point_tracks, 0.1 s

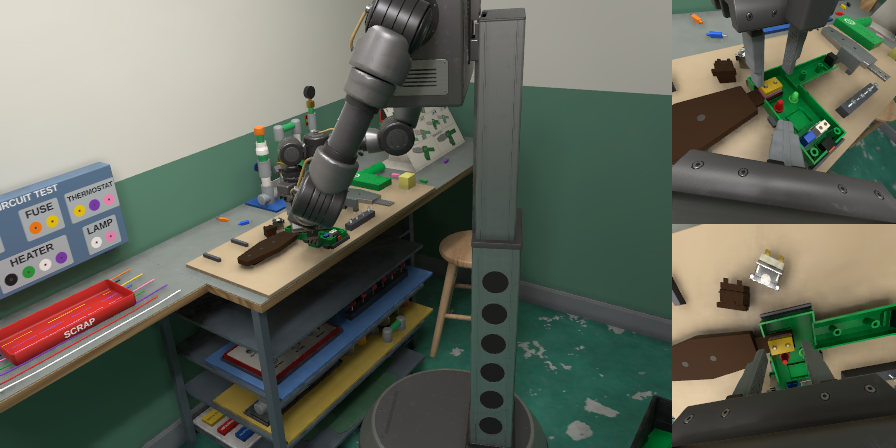R -113 -23 1824, 9 91 42, 61 -38 69, 48. L -72 20 1750, -3 25 97, 99 -12 6, 0. Base. Camera 797, -8 -91 -41
0: (293.2, 178.4, 1.774)
1: (290.4, 219.5, 1.800)
2: (305.0, 211.2, 1.847)
10: (309.8, 219.2, 1.633)
11: (313.6, 229.4, 1.750)
12: (306.8, 230.2, 1.749)
base: (0.000, 0.000, 0.000)

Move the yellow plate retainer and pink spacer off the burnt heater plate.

0: (293.0, 187.6, 1.784)
1: (290.2, 228.3, 1.810)
2: (304.7, 220.0, 1.857)
10: (310.3, 221.8, 1.636)
11: (314.2, 232.7, 1.752)
12: (307.4, 233.5, 1.751)
